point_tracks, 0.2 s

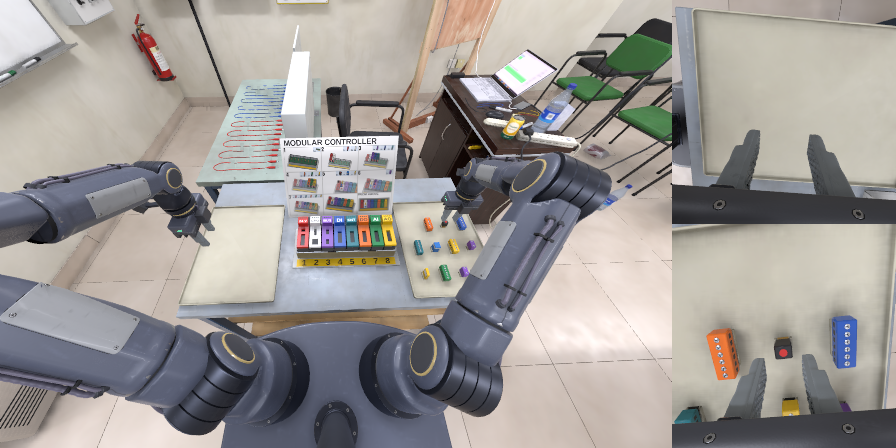R 421 -23 829, 0 58 81, 100 -2 1, 32. L -375 32 652, 0 58 81, -3 -81 58, 42. Base. Head -2 54. Camera 729, 0 -58 -81
0: (463.9, 194.5, 0.732)
1: (441.8, 216.8, 0.829)
2: (455.7, 216.6, 0.830)
10: (183.3, 207.9, 0.554)
11: (209.3, 225.3, 0.670)
12: (202.9, 243.4, 0.634)
base: (0.000, 0.000, 0.000)
head: (-0.039, 0.949)

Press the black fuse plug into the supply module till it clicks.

0: (462.9, 195.5, 0.737)
1: (441.1, 217.6, 0.834)
2: (454.9, 217.3, 0.835)
10: (183.5, 207.9, 0.554)
11: (209.4, 225.3, 0.669)
12: (203.0, 243.4, 0.633)
